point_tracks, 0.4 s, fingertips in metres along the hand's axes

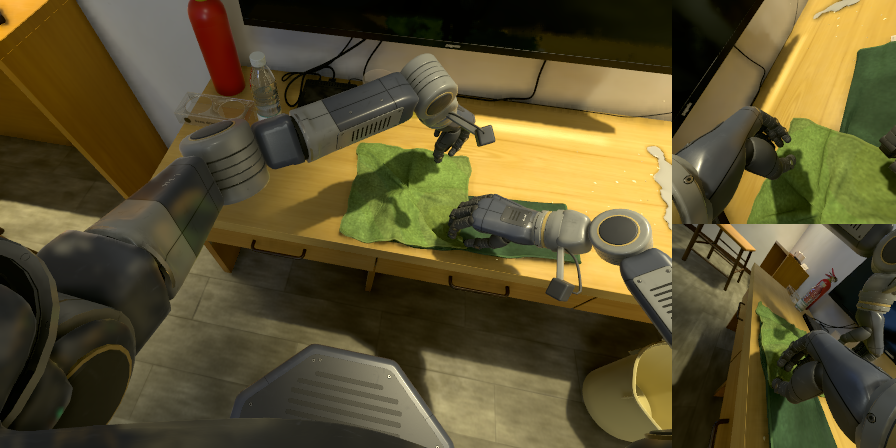R 243 25 650, -24 29 93, -81 -58 -2, 19, tips 15 30 124, 21 63 125, 4 64 125, -13 64 122, -28 66 109. L 225 -146 699, -1 51 86, -76 56 -33, 20, tips 15 -29 124, 21 -64 126, 4 -64 126, -12 -65 122, -27 -66 109. Camera 1104, 0 -50 -87
0: (505.6, 216.7, 0.539)
1: (469.8, 241.9, 0.650)
2: (453.5, 230.1, 0.649)
3 thumb: (0.015, 0.030, 0.124)
4 index: (0.021, 0.063, 0.125)
5 middle: (0.004, 0.064, 0.125)
6 ring: (-0.013, 0.064, 0.122)
7 little: (-0.028, 0.066, 0.109)
10: (463.4, 105.4, 0.595)
11: (437.6, 157.0, 0.692)
12: (450.2, 147.6, 0.705)
13 thumb: (0.015, -0.029, 0.124)
14 index: (0.021, -0.064, 0.126)
15 middle: (0.004, -0.064, 0.126)
16 ring: (-0.012, -0.065, 0.122)
17 little: (-0.027, -0.066, 0.109)

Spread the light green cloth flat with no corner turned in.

0: (504.7, 217.9, 0.542)
1: (469.4, 242.8, 0.654)
2: (453.0, 231.0, 0.653)
4 index: (0.021, 0.064, 0.125)
10: (476.3, 114.5, 0.638)
11: (450.6, 161.5, 0.736)
12: (462.8, 152.6, 0.748)
15 middle: (0.004, -0.064, 0.125)
